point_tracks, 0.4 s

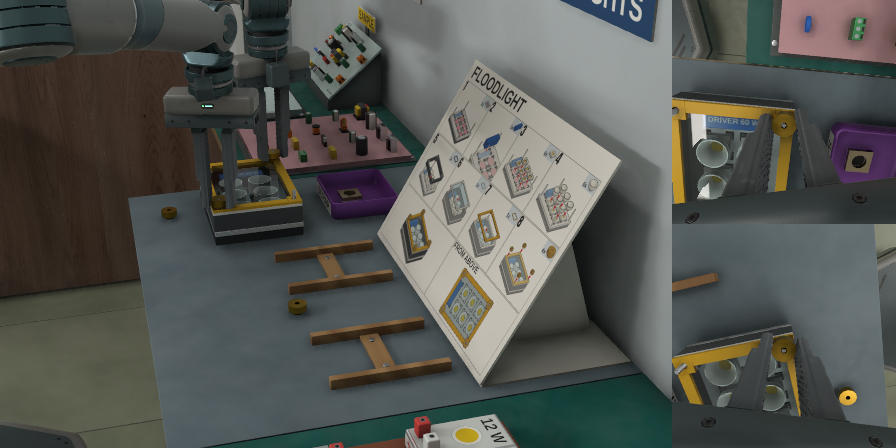R -174 -38 1467, 2 91 42, -99 -3 11, 24. L -106 -122 1644, 2 91 42, 88 -21 42, 24. Base. Camera 657, -2 -91 -42
0: (212.2, 120.9, 1.417)
1: (232.5, 197.8, 1.465)
2: (203.6, 197.0, 1.470)
10: (268.3, 80.3, 1.593)
11: (283.6, 147.4, 1.653)
12: (259.6, 152.2, 1.634)
base: (0.000, 0.000, 0.000)

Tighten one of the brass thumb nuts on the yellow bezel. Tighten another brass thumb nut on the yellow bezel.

0: (212.3, 120.6, 1.417)
1: (236.8, 197.8, 1.464)
2: (199.4, 196.5, 1.470)
10: (268.4, 79.8, 1.593)
11: (287.2, 146.4, 1.655)
12: (256.0, 152.4, 1.631)
